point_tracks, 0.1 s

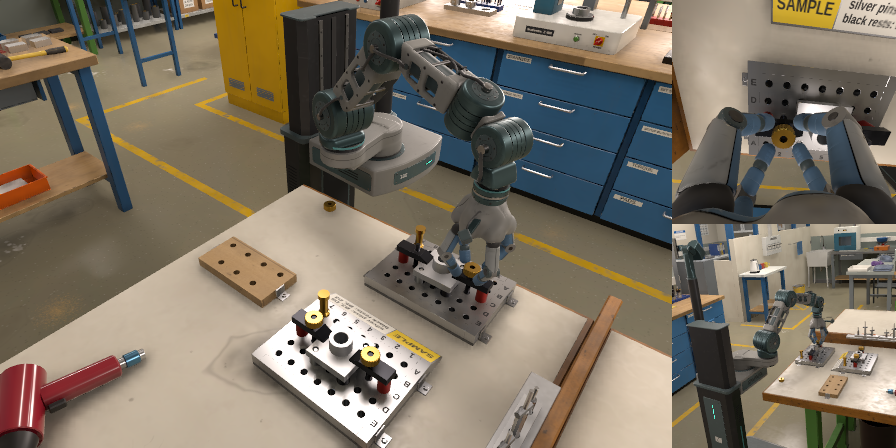R 259 81 909, -1 80 60, -19 -59 79, 41, tips 0 -30 158, 31 0 157, 0 30 158, -30 0 157. Base. Camera 703, 0 -80 -60
0: (483.5, 214.3, 0.837)
1: (478.2, 276.3, 0.885)
2: (464.9, 255.2, 0.933)
3: (0.000, -0.030, 0.158)
4: (0.031, 0.000, 0.157)
5: (0.000, 0.030, 0.158)
6: (-0.030, 0.000, 0.157)
base: (0.000, 0.000, 0.000)

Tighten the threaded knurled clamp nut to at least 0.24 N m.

0: (483.2, 214.2, 0.837)
1: (476.6, 274.4, 0.889)
2: (466.9, 257.1, 0.929)
3: (0.000, -0.024, 0.158)
4: (0.026, 0.000, 0.157)
5: (0.000, 0.024, 0.158)
6: (-0.025, 0.000, 0.157)
